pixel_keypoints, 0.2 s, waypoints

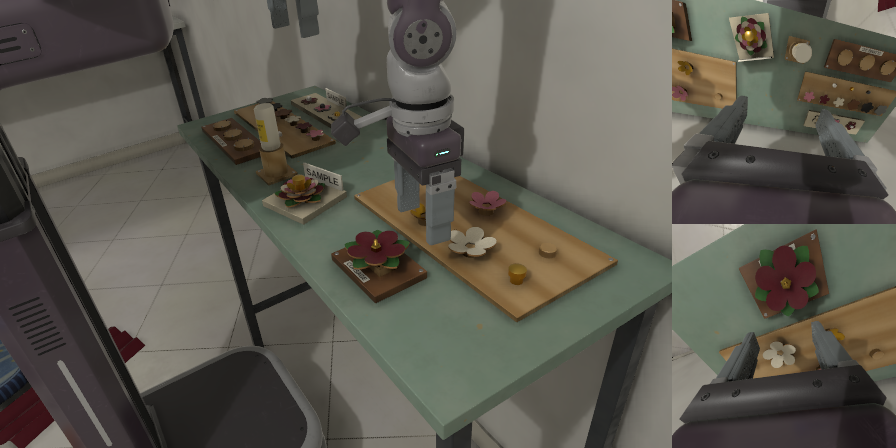R 109 -10 631, 10 83 55, -31 -50 81, 72. L -67 -318 799, 11 83 55, -50 -43 75, 94. Base. Camera 423, -11 -83 -55

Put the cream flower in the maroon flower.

R619354503632517502602461504 L445106500442193500474207500 B500500500
